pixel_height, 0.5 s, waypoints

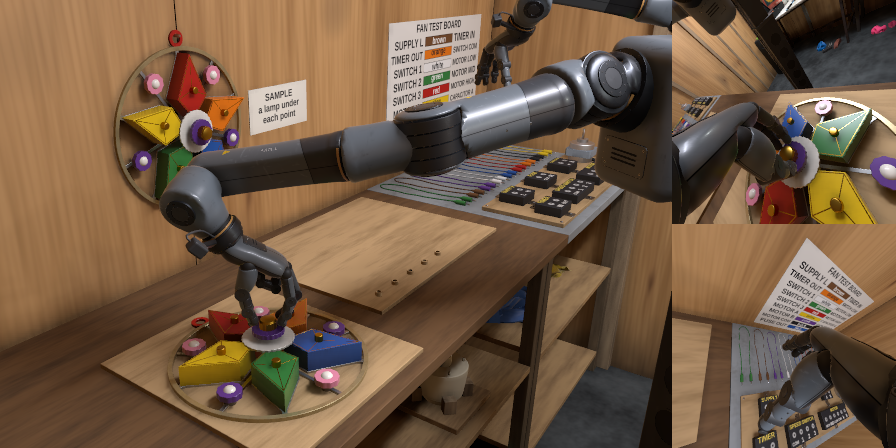R 384 243 1569, 0 100 0, -30 0 95, 96, tips 17 -13 122, 29 106 123, 6 107 125, -18 107 121. L -107 497 884, 0 100 -1, -97 -1 -23, 27, tips 15 -25 124, 25 -68 126, 6 -68 124, -14 -43 56. Base. Camera 586, 0 36 93, 100 0 0

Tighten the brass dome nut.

R494082343500500500500 L268315088501376502504t501502500i500497499m500498500r500502510 B500500500
